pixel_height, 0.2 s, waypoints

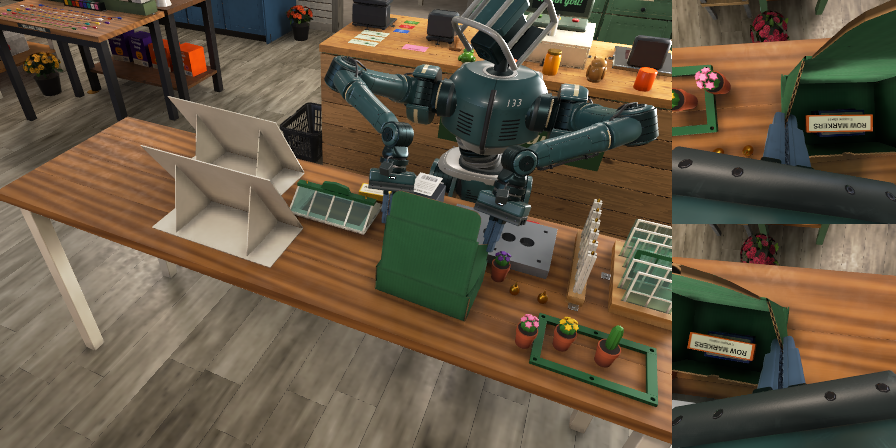R 126 774 1010, -10 90 -43, -99 -5 13, 2. L 356 774 903, -25 90 -35, -74 6 67, 2. Base. Camera 960, 0 62 79, 100 0 0

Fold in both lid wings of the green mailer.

R392219177490525498498 L483243178493475510498 B500500500
